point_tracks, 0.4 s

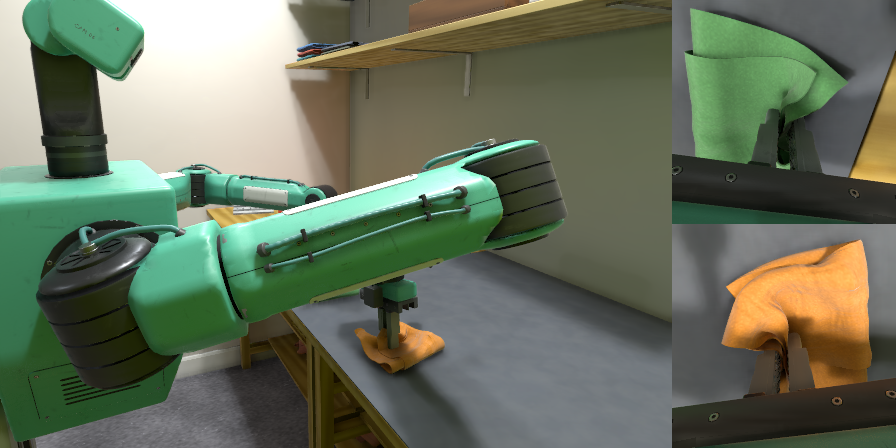R 101 219 880, 6 98 17, 56 10 -82, 8. L -29 148 1163, 4 99 15, -34 -13 93, 11. Base. Camera 443, 0 -97 -25
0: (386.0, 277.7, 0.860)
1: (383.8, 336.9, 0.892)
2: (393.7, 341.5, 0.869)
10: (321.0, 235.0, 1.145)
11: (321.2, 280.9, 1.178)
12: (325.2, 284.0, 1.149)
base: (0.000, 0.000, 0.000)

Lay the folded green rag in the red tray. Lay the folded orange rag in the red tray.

0: (394.6, 268.1, 0.836)
1: (389.7, 327.4, 0.874)
2: (398.4, 332.2, 0.854)
10: (323.9, 226.7, 1.118)
11: (323.1, 272.8, 1.156)
12: (326.4, 276.0, 1.133)
base: (0.000, 0.000, -0.001)
